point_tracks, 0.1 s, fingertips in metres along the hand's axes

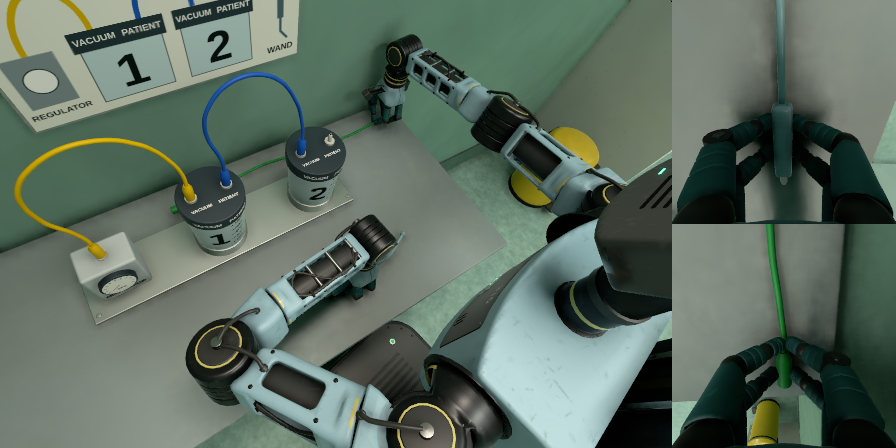R 132 -309 1109, -15 48 87, -48 -80 36, 0, tips 18 -6 131, 19 8 132, -19 13 131, -19 -13 131. L 34 129 868, -13 46 88, 54 78 -33, 12, tips 18 13 130, 19 -16 130, -19 -15 131, -19 14 130. Base. Camera 831, 13 -46 -88
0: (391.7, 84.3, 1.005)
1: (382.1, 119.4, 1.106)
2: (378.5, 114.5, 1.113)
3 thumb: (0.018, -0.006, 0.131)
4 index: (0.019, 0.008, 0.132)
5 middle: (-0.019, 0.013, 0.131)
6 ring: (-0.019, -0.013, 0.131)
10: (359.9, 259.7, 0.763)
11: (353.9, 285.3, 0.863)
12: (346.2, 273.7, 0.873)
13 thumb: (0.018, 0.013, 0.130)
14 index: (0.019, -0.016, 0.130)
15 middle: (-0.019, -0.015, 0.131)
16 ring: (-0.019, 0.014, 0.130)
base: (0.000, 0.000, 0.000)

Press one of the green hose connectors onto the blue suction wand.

0: (391.8, 84.4, 1.004)
1: (382.2, 119.5, 1.105)
2: (378.6, 114.7, 1.112)
3 thumb: (0.018, 0.034, 0.093)
4 index: (0.019, -0.044, 0.065)
5 middle: (-0.019, -0.038, 0.072)
6 ring: (-0.019, 0.038, 0.073)
10: (359.9, 259.9, 0.762)
11: (352.5, 283.3, 0.864)
12: (347.7, 276.1, 0.871)
13 thumb: (0.018, -0.025, 0.103)
14 index: (0.019, 0.035, 0.072)
15 middle: (-0.019, 0.036, 0.071)
16 ring: (-0.019, -0.037, 0.075)
